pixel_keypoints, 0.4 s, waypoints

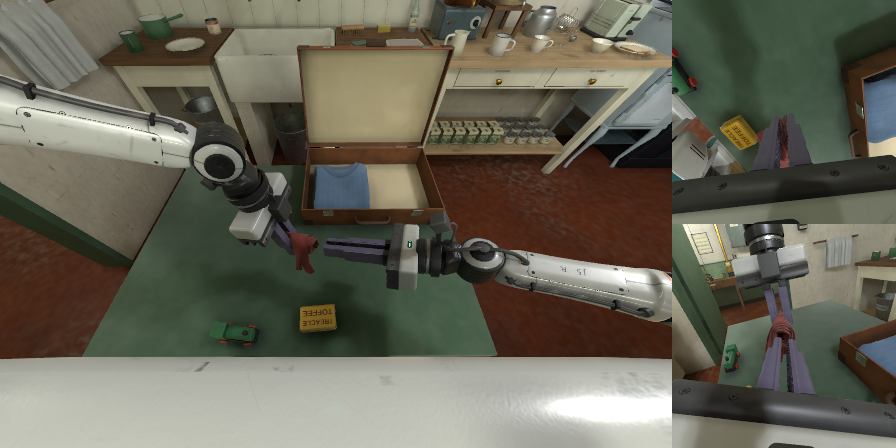R -9 48 457, -94 -5 34, 30 -58 76, 9. L -93 52 503, 24 57 79, 23 -82 52, 10. Base. Head 0 55. Camera 560, 0 -57 -82

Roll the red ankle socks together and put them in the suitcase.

R566543483501543478507526490 L433485500460526496457539503
